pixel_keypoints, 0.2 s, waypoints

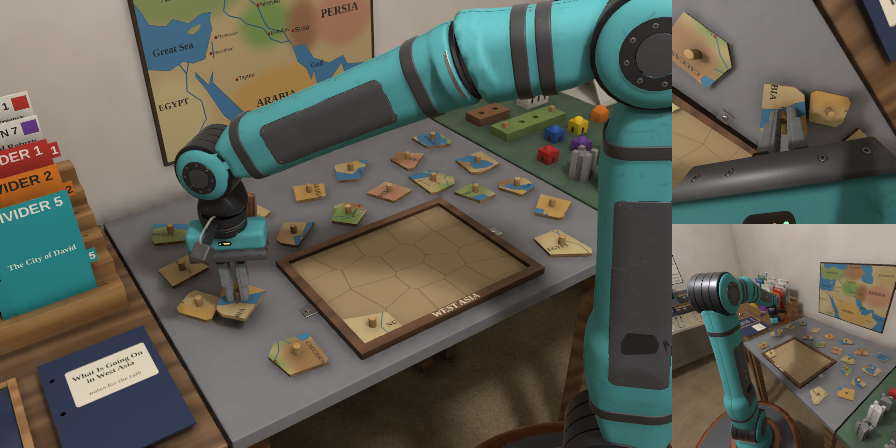R -150 103 1048, 6 83 55, -100 6 2, 10. Camera 702, -6 -83 -55

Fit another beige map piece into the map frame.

R424488490441587490427586492
